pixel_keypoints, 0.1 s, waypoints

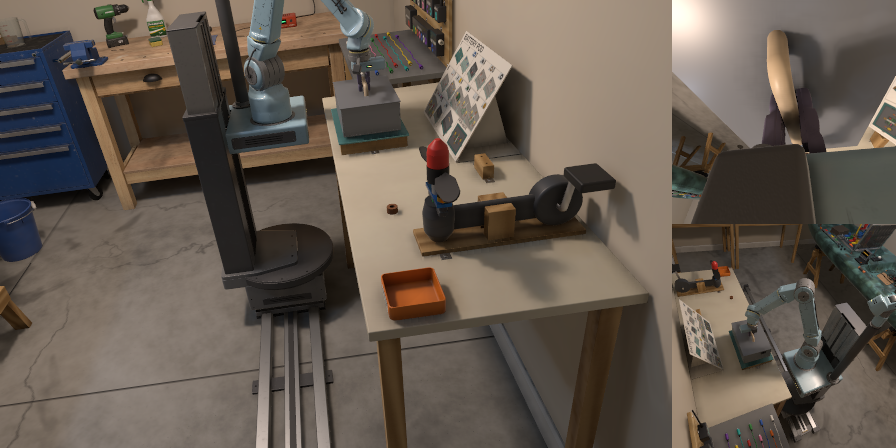R 84 -440 1761, 11 84 53, 99 -13 1, 13. Base. Camera 1539, -11 -85 -52

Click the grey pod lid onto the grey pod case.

R522237498518295499532292499 B500499500
